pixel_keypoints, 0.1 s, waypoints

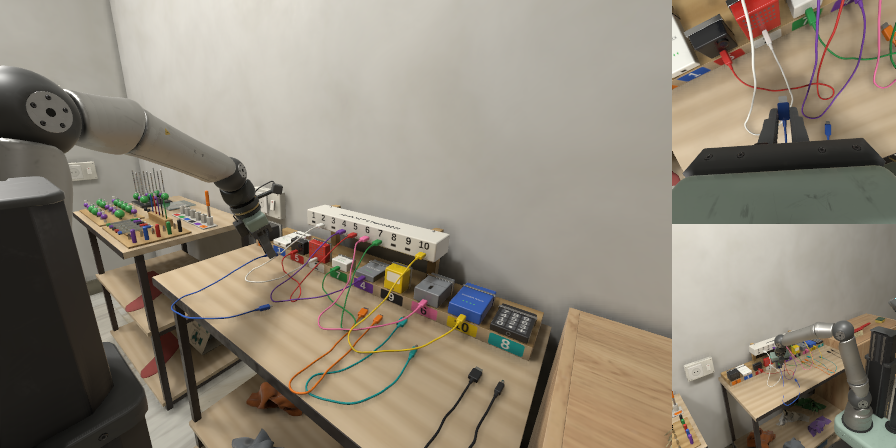R -174 72 791, 30 83 47, 51 28 -81, 16. Base. Camera 423, 2 -95 -31

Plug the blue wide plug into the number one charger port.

R426465537442519531445522550 B500500500
